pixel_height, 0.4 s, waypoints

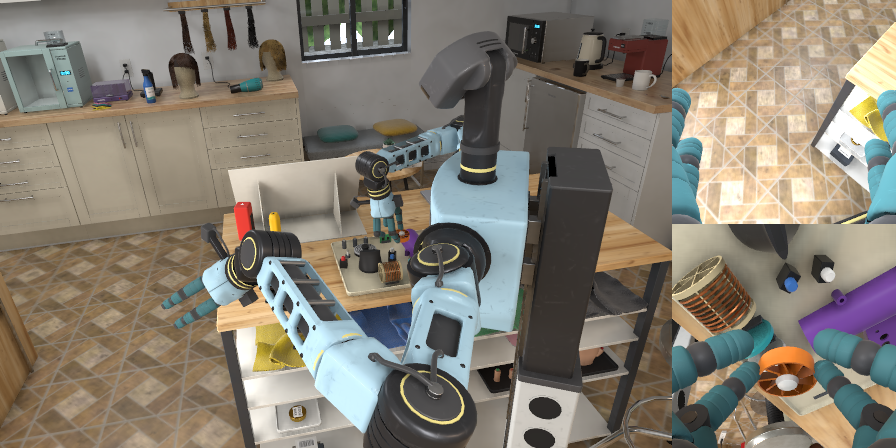R 117 665 1205, 24 97 12, 28 -18 94, 30, tips 19 -23 109, 19 23 109, -19 28 133, -19 -24 132. L -250 477 689, -62 61 49, 62 0 79, 112, tips 19 66 131, 19 -66 131, -19 -66 131, -19 66 131. Base. Camera 793, -3 46 89, 100 6 0

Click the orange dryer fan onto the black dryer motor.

R409206149546546499499t500500500i500500500m500487497r500515496 L206292316500500500500t500500500r500500500 B500500500
